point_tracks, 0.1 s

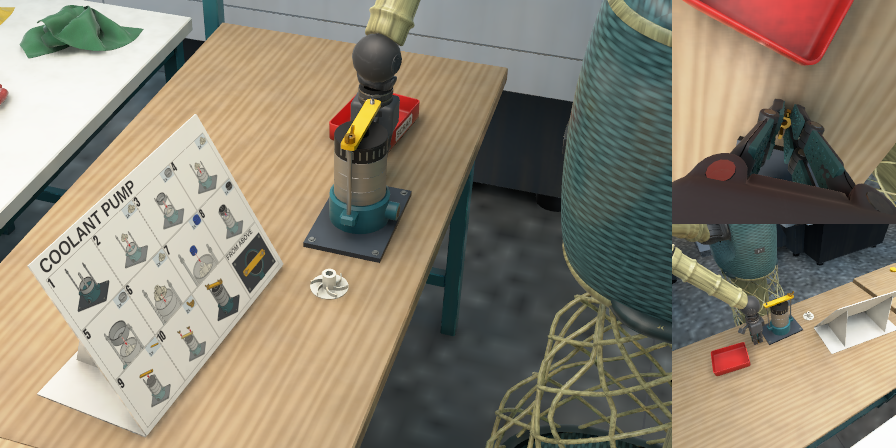R 71 -113 1967, -1 79 61, 95 20 -24, 12. Camera 1131, 0 -79 -61
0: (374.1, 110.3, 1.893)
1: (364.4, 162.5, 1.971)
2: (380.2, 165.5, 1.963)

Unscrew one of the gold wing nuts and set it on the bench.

0: (374.0, 111.7, 1.895)
1: (356.3, 162.3, 1.977)
2: (388.2, 168.4, 1.961)
